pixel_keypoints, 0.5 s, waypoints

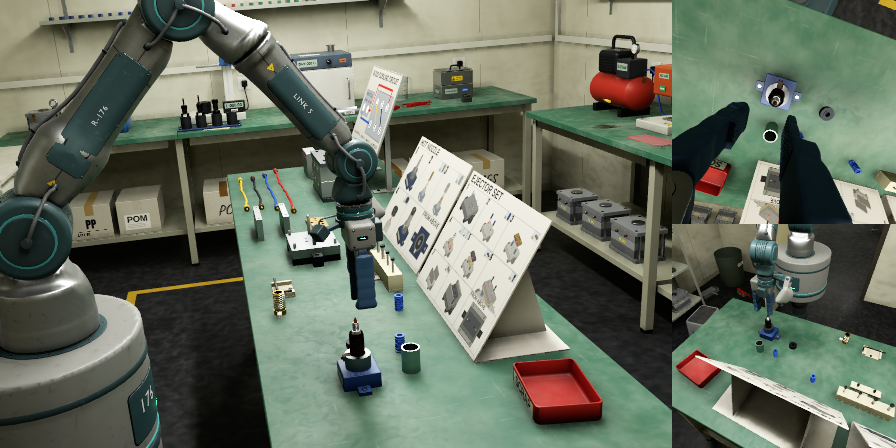R 44 125 1319, 8 95 30, -17 -28 94, 44. Base. Camera 684, -7 -95 -30

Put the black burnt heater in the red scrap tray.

R514562511521665511515643511 B500500500
